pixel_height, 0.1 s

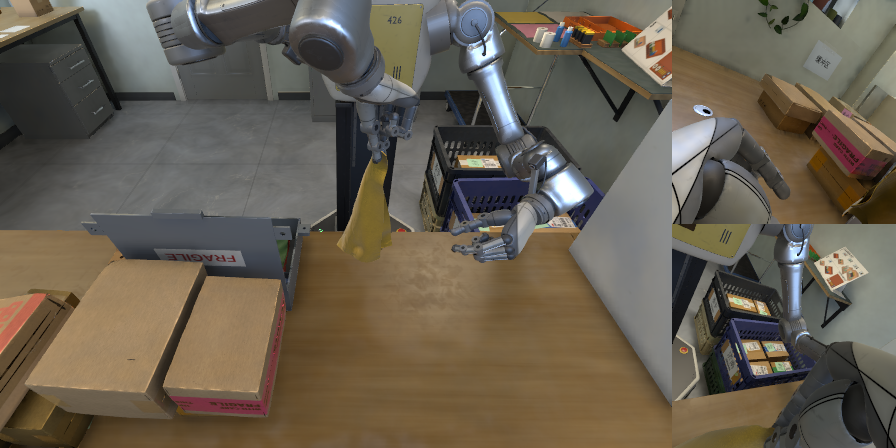R 72 306 492, 4 100 -4, 75 -1 66, 0, tips 17 42 136, 18 55 135, 7 48 68, -11 46 60. L 239 496 473, -90 41 17, 19 -1 98, 17, tips 15 -28 134, 16 -74 135, 7 -47 80, -11 -43 71. Base. Camera 682, -1 69 72, 100 1 0

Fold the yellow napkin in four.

R380151376500492501500t503528490i504478491m500500500r500500500 L458238187t500500500i500500500m500500500r500501500 B500500500
